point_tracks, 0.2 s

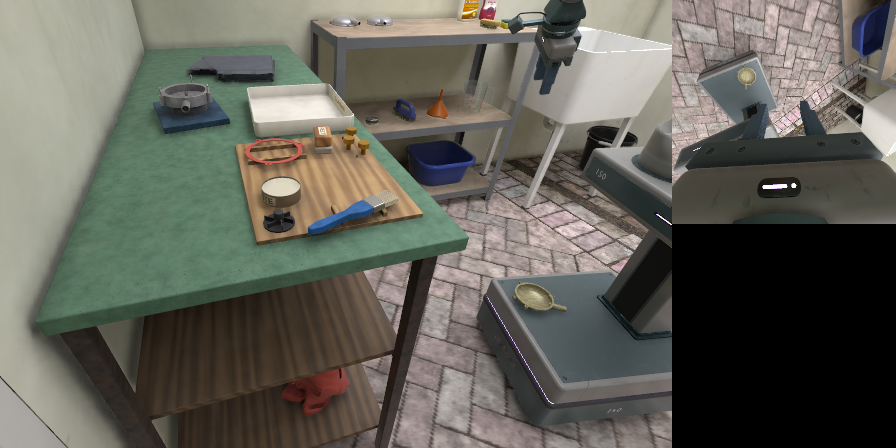R 488 -336 867, 19 56 81, 7 -83 56, 45. Base. Camera 1195, 3 -80 -60
0: (556.7, 30.7, 0.771)
1: (545.0, 89.3, 0.849)
2: (538.1, 72.4, 0.886)
base: (0.000, 0.000, 0.000)

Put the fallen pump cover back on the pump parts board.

0: (541.4, 43.0, 0.790)
1: (527.9, 97.5, 0.876)
2: (523.4, 78.9, 0.908)
